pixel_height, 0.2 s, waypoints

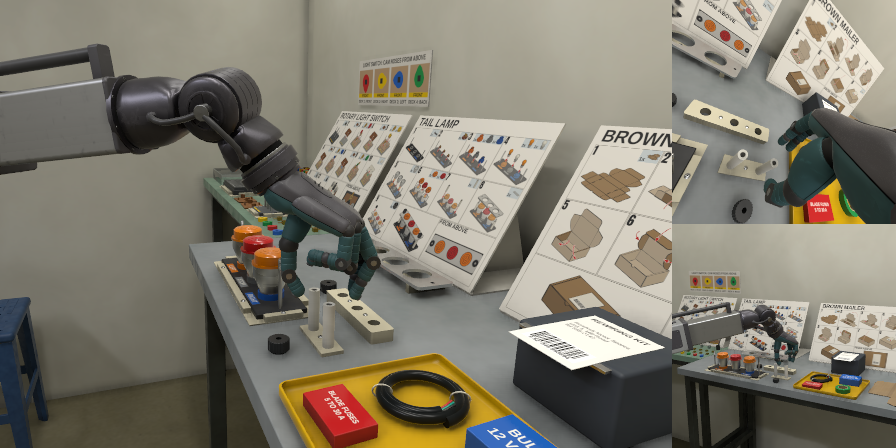R -4 202 547, 1 100 0, 100 -1 4, 50, tips 15 15 122, 24 79 123, 7 80 123, -8 31 78, -18 32 70. Base. Camera 282, 1 23 97, 100 -3 0

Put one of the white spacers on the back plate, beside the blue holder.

R326284081500500500488t500507500i500495500m500495500r499499498l500501500 B500501500
